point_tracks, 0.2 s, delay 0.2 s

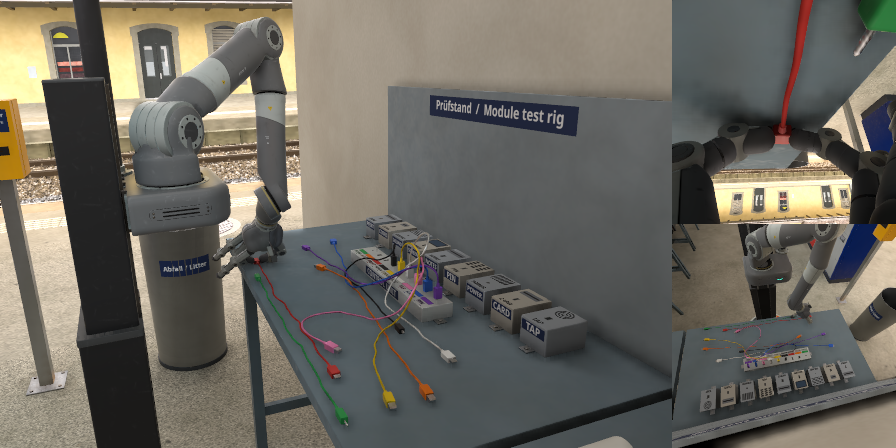R -237 112 1585, -27 64 72, -91 8 -40, 12, tips 0 -21 155, 30 109 169, 0 15 157, -30 111 168. Base. Camera 554, -3 -96 -28
0: (261.4, 235.8, 1.498)
1: (259.8, 260.4, 1.591)
2: (249.3, 261.5, 1.578)
3: (0.000, -0.021, 0.155)
4: (0.030, 0.109, 0.169)
5: (0.000, 0.015, 0.157)
6: (-0.030, 0.111, 0.168)
base: (0.000, 0.000, 0.000)

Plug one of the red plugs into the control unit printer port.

0: (260.0, 223.5, 1.486)
1: (256.1, 249.3, 1.577)
2: (249.5, 249.8, 1.569)
3: (0.000, -0.006, 0.149)
4: (0.030, 0.096, 0.176)
5: (0.000, -0.008, 0.143)
6: (-0.030, 0.098, 0.176)
